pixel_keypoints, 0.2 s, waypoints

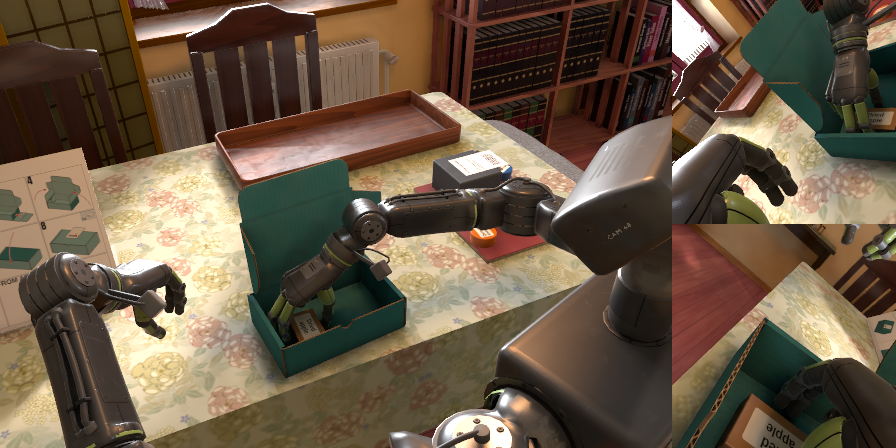R -58 184 1066, -10 84 53, -90 15 -41, 61, tips 15 6 124, 24 82 125, 6 82 126, -10 40 66, -21 39 59. L -250 139 883, 10 70 70, -29 70 -66, 28, tips 15 -26 124, 24 -69 125, 6 -68 125, -10 -40 66, -21 -39 59. Base. Camera 1544, -5 -81 -58

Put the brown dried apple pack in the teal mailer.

R472572500485646498448660501t501507500i500497500m500497499r500500500l500500500 L304560500322661499339618502t500499499i500501500m500500500r500500500l500500500 B500500500
